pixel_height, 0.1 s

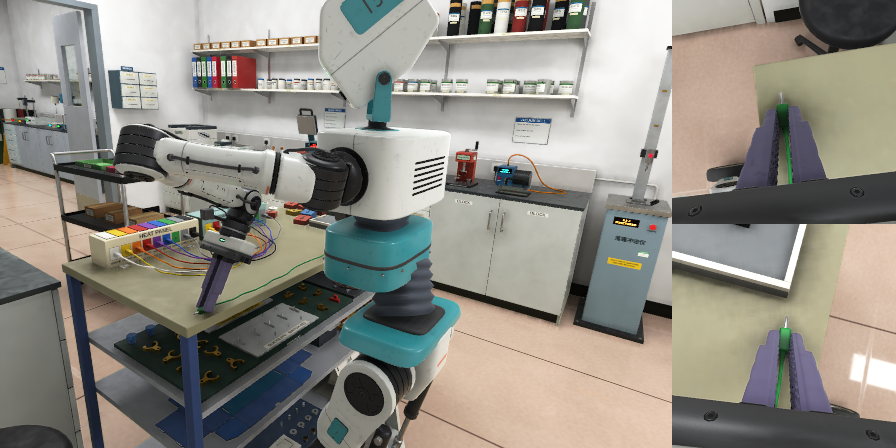R 73 454 1396, 23 87 44, 89 0 -46, 12. L -281 454 855, -28 87 -41, -82 0 57, 12. Base. Camera 471, 1 28 96, 100 -4 0

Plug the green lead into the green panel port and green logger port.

R349232033500491500488 L204296034500510500488 B500500500
